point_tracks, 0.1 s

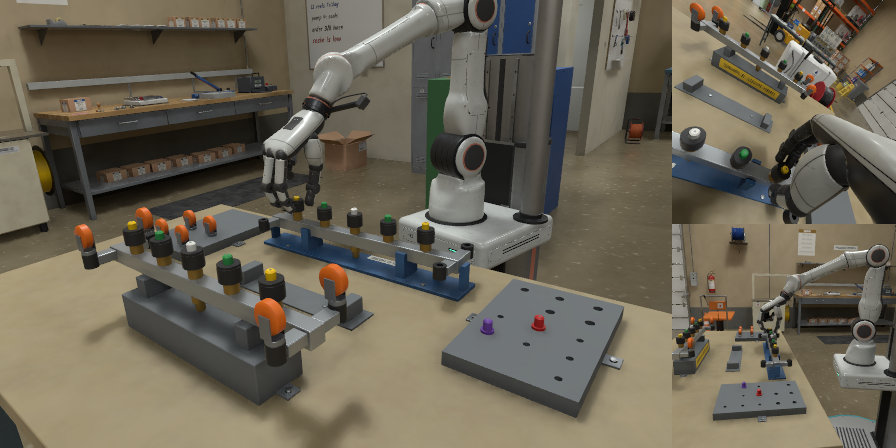R -83 -51 1040, 5 94 34, -78 25 -57, 36, tips 21 38 177, 33 95 178, 9 95 178, -14 57 93, -31 56 84. Base. Camera 402, -5 -94 -33
0: (292.7, 145.4, 0.999)
1: (307.6, 197.0, 1.056)
2: (286.5, 202.6, 1.023)
3: (0.021, 0.038, 0.177)
4: (0.033, 0.095, 0.178)
5: (0.009, 0.095, 0.178)
6: (-0.014, 0.057, 0.093)
7: (-0.031, 0.056, 0.084)
base: (0.000, 0.000, 0.000)

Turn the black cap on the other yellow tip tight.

0: (292.2, 145.1, 1.000)
1: (306.2, 196.5, 1.058)
2: (287.3, 202.8, 1.020)
3: (0.021, 0.037, 0.177)
6: (-0.015, 0.057, 0.093)
7: (-0.030, 0.056, 0.084)
